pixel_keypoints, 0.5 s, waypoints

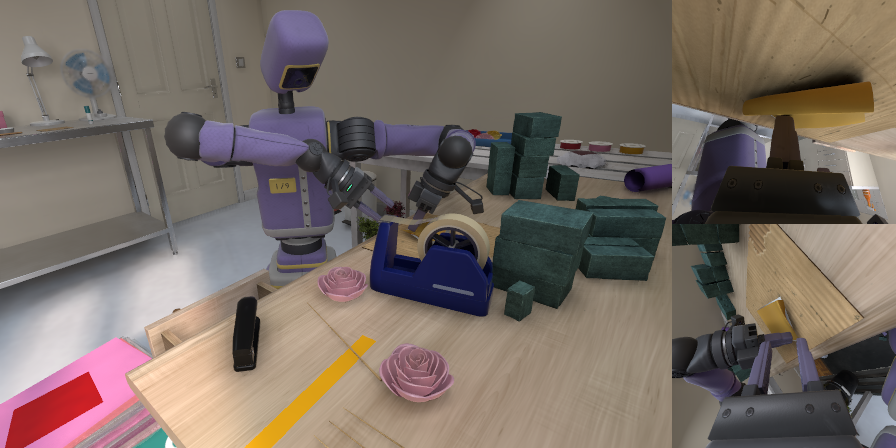R 93 -30 762, 80 58 17, -60 73 33, 29. L 171 2 824, -36 81 47, -30 38 -88, 0. Camera 498, -5 -92 -38

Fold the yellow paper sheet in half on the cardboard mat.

R486414505540456497525481500 L603431501576503501577498501
